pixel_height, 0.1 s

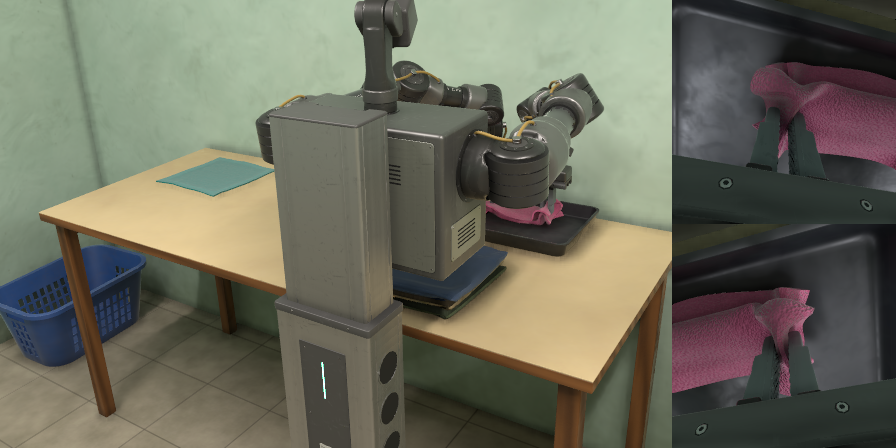R 506 746 1766, 6 99 8, 81 0 -59, 10. L 375 745 1861, 6 99 8, 81 0 -59, 10. Base. Camera 797, -2 39 92, 100 6 0

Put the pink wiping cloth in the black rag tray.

R546209045500500500493 L488198046500500500493 B500500500
